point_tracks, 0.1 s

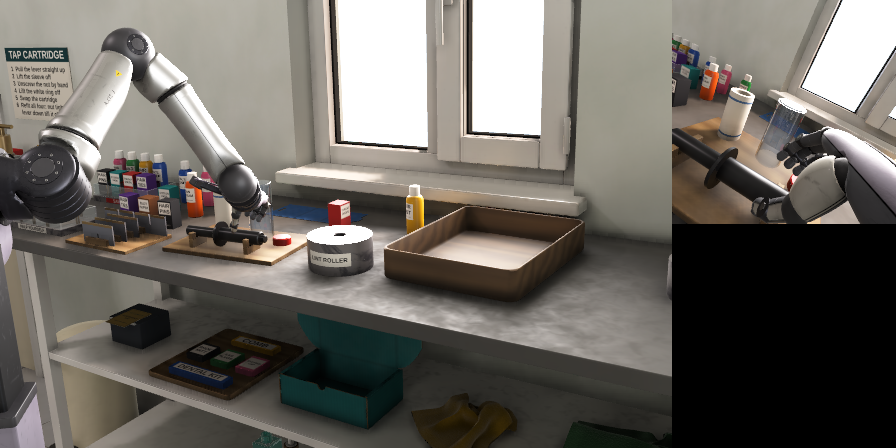R -193 -7 1617, -27 70 66, 45 -52 73, 46, tips 13 10 104, 18 68 105, 3 69 105, -10 69 102. Base. Camera 509, -4 -96 -28
0: (252.9, 176.6, 1.537)
1: (232.6, 227.9, 1.593)
2: (249.8, 211.4, 1.641)
3: (0.013, 0.010, 0.104)
4: (0.018, 0.068, 0.105)
5: (0.003, 0.069, 0.105)
6: (-0.010, 0.069, 0.102)
base: (0.000, 0.000, 0.000)

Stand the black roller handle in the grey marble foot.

0: (248.9, 185.3, 1.558)
1: (228.8, 235.7, 1.613)
2: (245.7, 219.2, 1.661)
4: (0.018, 0.068, 0.106)
